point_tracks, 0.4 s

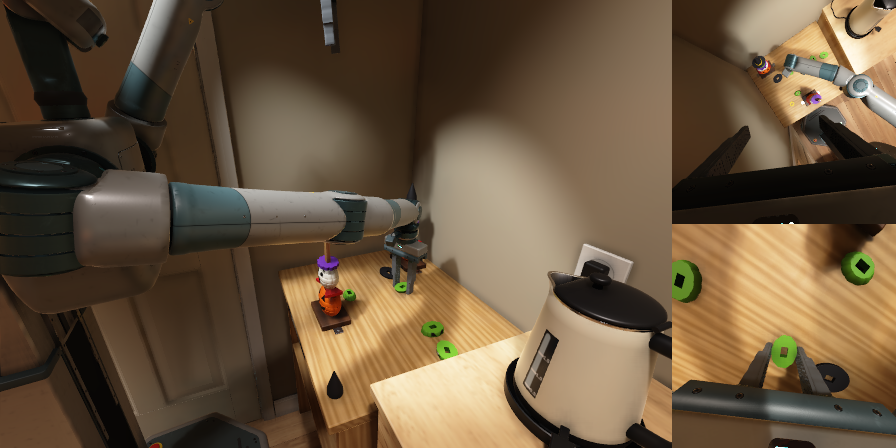R 217 202 978, 4 93 38, -64 -27 72, 44. L -8 -472 794, 10 92 37, -9 38 -92, 128. Base. Camera 577, -3 -92 -38
0: (403.7, 252.4, 0.933)
1: (410.0, 289.5, 0.955)
2: (394.2, 281.4, 1.001)
10: (326.9, -11.6, 0.750)
11: (328.9, 38.6, 0.726)
12: (334.6, 48.0, 0.862)
base: (0.000, 0.000, 0.000)

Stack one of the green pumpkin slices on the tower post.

0: (403.3, 245.6, 0.923)
1: (408.7, 283.0, 0.946)
2: (394.6, 275.6, 0.989)
10: (326.9, -11.6, 0.750)
11: (328.8, 38.5, 0.726)
12: (334.5, 48.0, 0.862)
